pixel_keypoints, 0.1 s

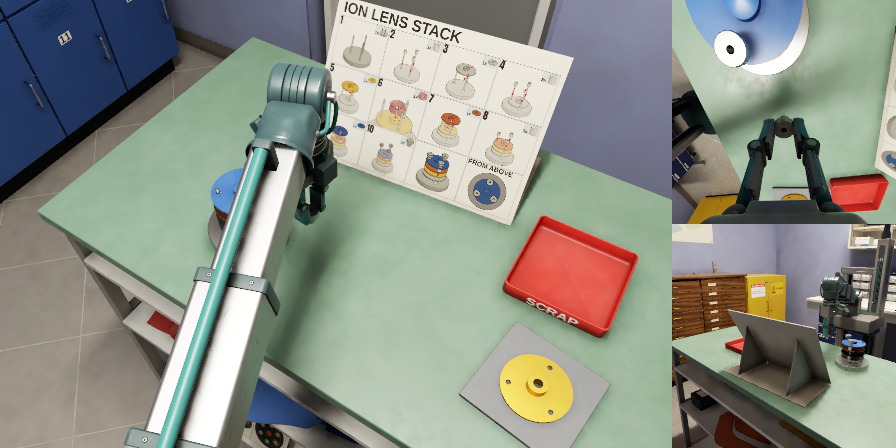R -41 -25 930, 2 62 78, 64 -61 47, 23. Camera 845, -3 -62 -78

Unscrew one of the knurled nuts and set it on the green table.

R479436548477513551488506535
